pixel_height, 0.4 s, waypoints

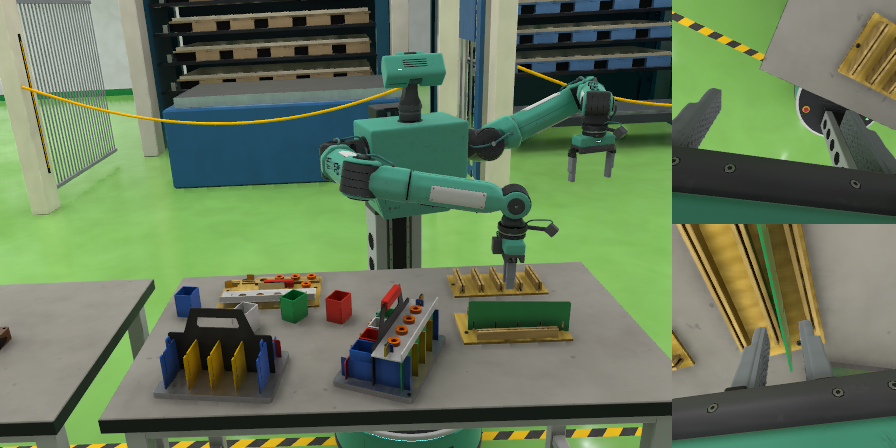R 397 663 1345, -2 100 0, -11 0 -99, 28. L 722 504 1695, 0 100 0, -97 0 -25, 110. Base. Camera 815, -2 34 94, 100 5 0

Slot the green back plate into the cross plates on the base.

R508302086499498498500 L589174311500500500500 B500500500
